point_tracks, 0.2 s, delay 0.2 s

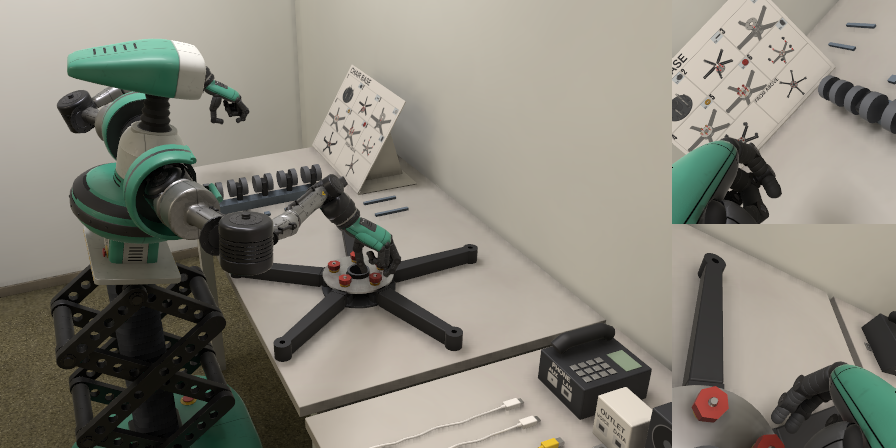R 89 100 1701, 3 88 47, 99 4 -15, 35, tips 15 22 124, 23 71 125, 6 72 125, -10 40 66, -21 39 60. L -315 -296 2258, 4 88 47, -99 9 -8, 21, tips 17 -22 107, 17 -72 108, 7 -44 75, -9 -40 66, -22 -39 60. Base. Camera 954, -3 -89 -46
0: (374.0, 220.2, 1.645)
1: (362.4, 267.0, 1.705)
2: (386.7, 268.2, 1.697)
3: (0.015, 0.022, 0.124)
4: (0.023, 0.071, 0.125)
5: (0.006, 0.072, 0.125)
6: (-0.010, 0.040, 0.066)
7: (-0.021, 0.039, 0.060)
10: (224.9, 84.3, 2.201)
11: (222.3, 123.9, 2.256)
12: (236.1, 122.8, 2.260)
13: (0.017, -0.022, 0.107)
14: (0.017, -0.072, 0.108)
15: (0.007, -0.044, 0.075)
16: (-0.009, -0.040, 0.066)
17: (-0.022, -0.039, 0.060)
base: (0.000, 0.000, 0.000)

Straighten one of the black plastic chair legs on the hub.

0: (374.1, 221.3, 1.644)
1: (365.5, 273.0, 1.685)
2: (384.1, 264.5, 1.714)
4: (0.023, 0.072, 0.125)
7: (-0.022, 0.040, 0.059)
10: (224.9, 84.6, 2.201)
11: (222.3, 124.1, 2.256)
12: (236.1, 123.0, 2.260)
13: (0.016, -0.022, 0.107)
14: (0.017, -0.071, 0.108)
15: (0.006, -0.044, 0.075)
16: (-0.010, -0.040, 0.065)
17: (-0.021, -0.039, 0.059)
